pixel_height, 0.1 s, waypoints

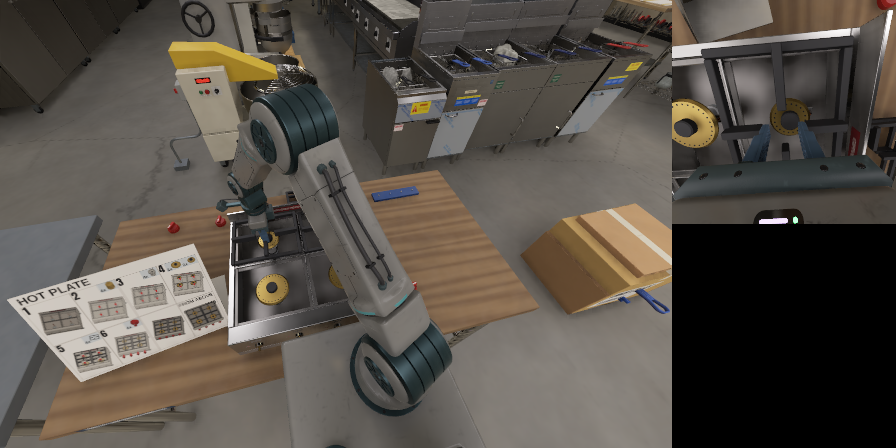R -229 661 484, 0 100 -1, -23 1 97, 39. Base. Head -14 52. Camera 849, 0 78 62, 100 0 0

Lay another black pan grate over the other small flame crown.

R264231184495500504514 B500500500 E499500
